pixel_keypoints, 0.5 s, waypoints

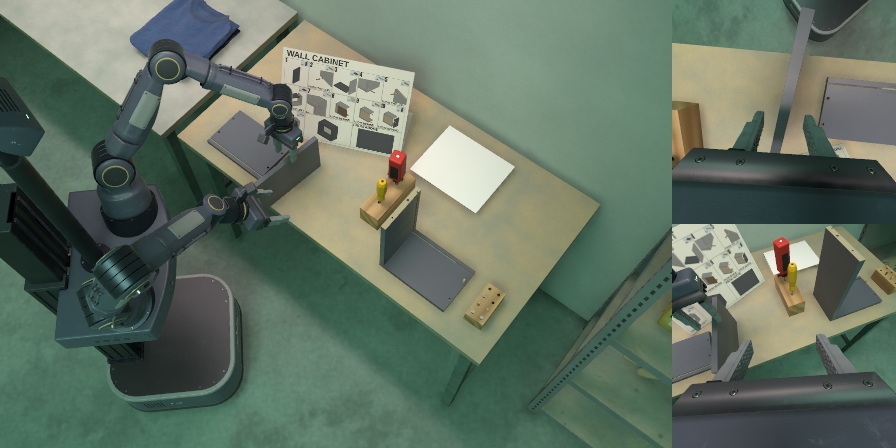R -160 -48 1826, 66 -9 74, 54 74 -39, 80. L -150 -212 2054, 1 56 83, -76 -53 37, 50. Base. Camera 1924, -4 -45 -89

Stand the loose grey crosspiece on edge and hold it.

R405477500430451500449493500 L444362495441386499456406500 B500500500
